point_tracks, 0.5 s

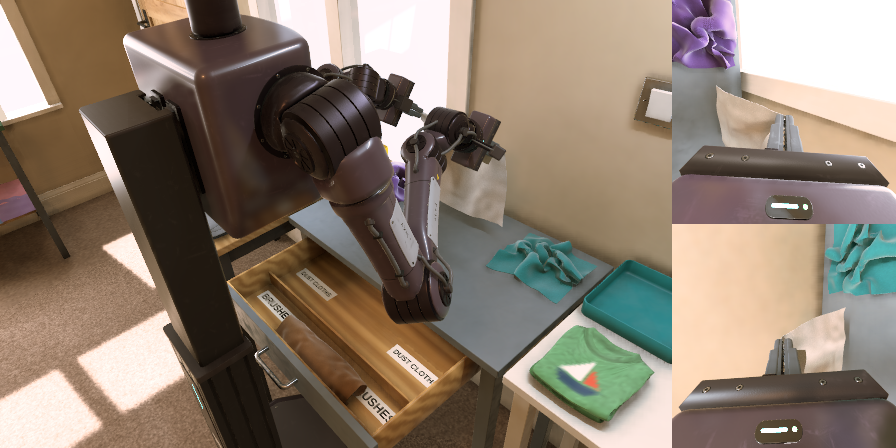R 355 -160 1078, 70 12 71, -38 90 21, 2. L 203 -283 1227, 70 12 71, 38 -90 -21, 2. Base. Camera 1613, -10 -80 -59
0: (468.4, 137.2, 0.993)
1: (497.8, 146.1, 1.076)
2: (493.3, 155.3, 1.080)
10: (386.1, 96.2, 1.143)
11: (417.5, 106.7, 1.225)
12: (413.9, 114.9, 1.230)
base: (0.000, 0.000, 0.000)

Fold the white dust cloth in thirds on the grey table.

0: (468.4, 137.2, 0.993)
1: (498.0, 145.7, 1.076)
2: (493.2, 155.7, 1.081)
10: (386.1, 96.3, 1.143)
11: (417.7, 106.4, 1.225)
12: (413.8, 115.3, 1.230)
